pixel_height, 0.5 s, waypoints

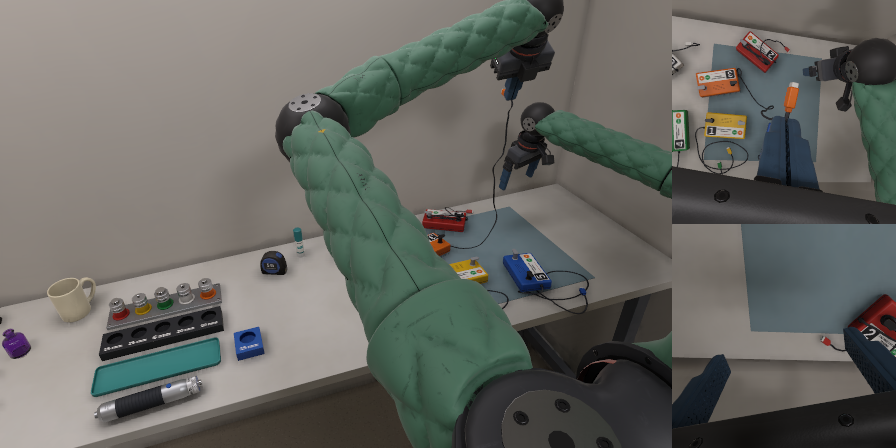R 486 686 1247, -8 97 22, -86 5 -51, 102. L 365 353 1041, 1 88 47, 99 -8 13, 1. Camera 845, -4 54 84, 100 8 0

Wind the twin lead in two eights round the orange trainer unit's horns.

R516178160500500500500 L506073542501502499499
